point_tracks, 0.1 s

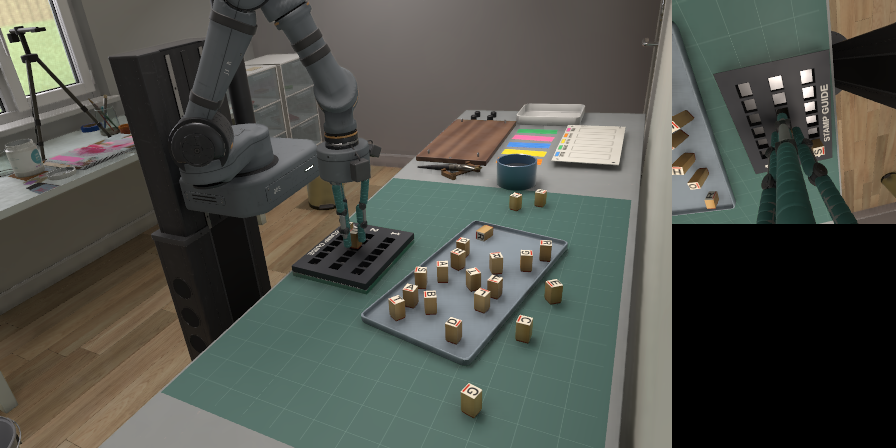R 33 26 1047, 11 89 44, -99 9 6, 24. Base. Camera 546, -11 -89 -44
0: (345.2, 181.6, 0.994)
1: (361.5, 234.4, 1.046)
2: (340.6, 236.3, 1.048)
base: (0.000, 0.000, 0.000)

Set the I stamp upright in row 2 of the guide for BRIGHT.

0: (345.4, 185.1, 0.999)
1: (359.3, 237.7, 1.051)
2: (343.2, 239.1, 1.053)
